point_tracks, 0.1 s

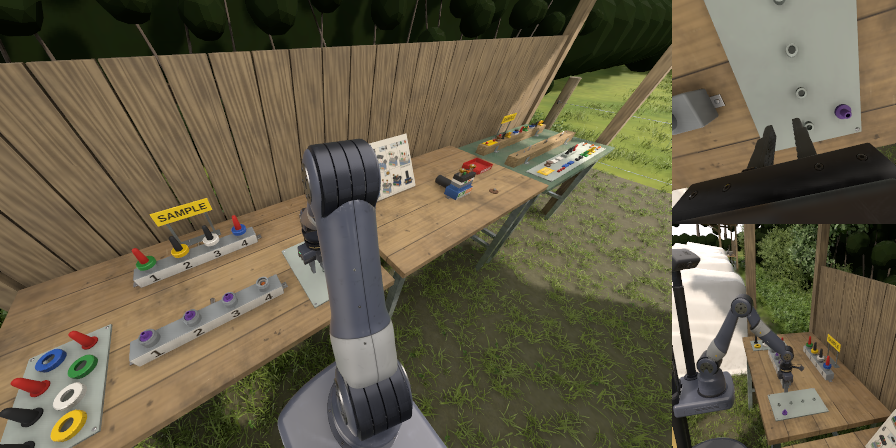R -64 151 789, 0 75 67, 83 -37 41, 26. Base. Camera 1579, 0 -74 -67
0: (314.9, 242.5, 0.709)
1: (311.1, 268.9, 0.779)
2: (322.6, 263.1, 0.799)
base: (0.000, 0.000, 0.000)

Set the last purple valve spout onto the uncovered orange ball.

0: (329.2, 242.4, 0.729)
1: (324.5, 268.2, 0.799)
2: (335.3, 262.4, 0.818)
